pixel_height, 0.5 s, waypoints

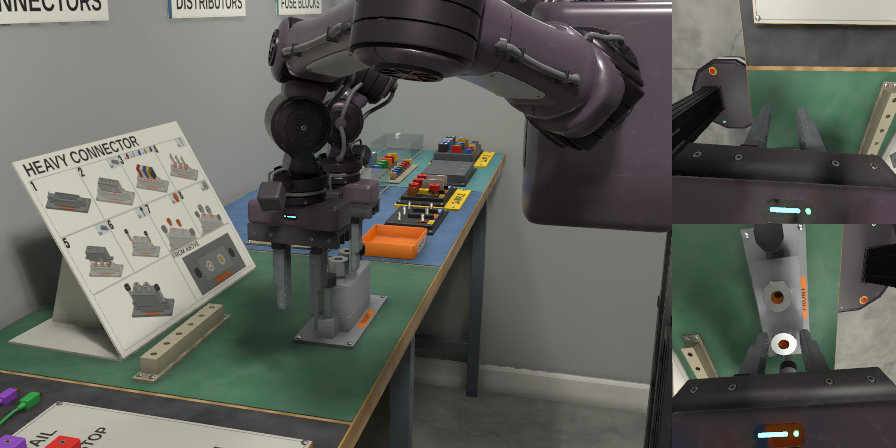R 3 361 1126, 0 100 1, 95 0 -33, 37. L -43 333 889, 0 100 0, -93 0 37, 31. Base. Camera 464, 0 26 97, 100 0 0

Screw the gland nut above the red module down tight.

R337259104499374500500 L300298132 B500500500
